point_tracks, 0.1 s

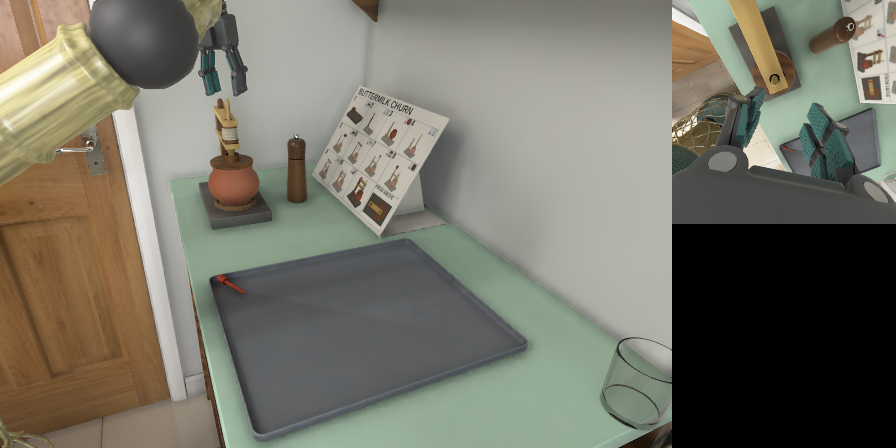R -254 -317 991, 6 85 52, 96 10 -27, 57. Base. Camera 521, 3 -89 -46
0: (214.5, 28.6, 0.929)
1: (210.2, 85.0, 1.001)
2: (239.9, 85.5, 0.980)
base: (0.000, 0.000, 0.000)

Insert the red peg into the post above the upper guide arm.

0: (209.8, 38.7, 0.909)
1: (211.2, 96.3, 0.983)
2: (235.8, 96.4, 0.944)
